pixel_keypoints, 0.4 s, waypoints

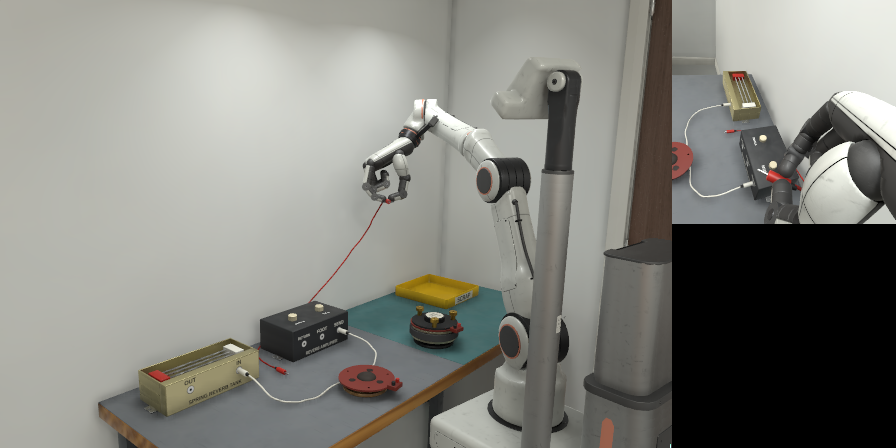R 138 -56 1586, 4 99 -12, -99 3 -13, 0, tips 25 52 155, 26 77 157, 9 64 89, -15 61 79, -32 60 72. Camera 1489, 1 -98 -20

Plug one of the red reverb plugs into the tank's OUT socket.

R527364432534430422523430423t500508496i502492496m500500500r500500500l501500500
